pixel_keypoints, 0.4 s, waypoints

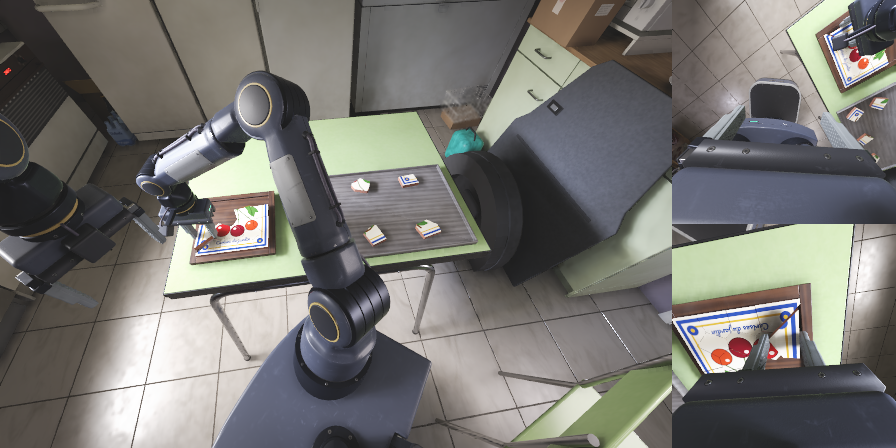R -366 26 742, 0 57 82, -100 7 -5, 43. L -320 63 403, 0 57 82, 49 -72 49, 110. Base. Head -60 55. Camera 686, 0 -57 -82

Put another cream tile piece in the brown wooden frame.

R346475506376512507356515505 L220492501 B500500500 E500500
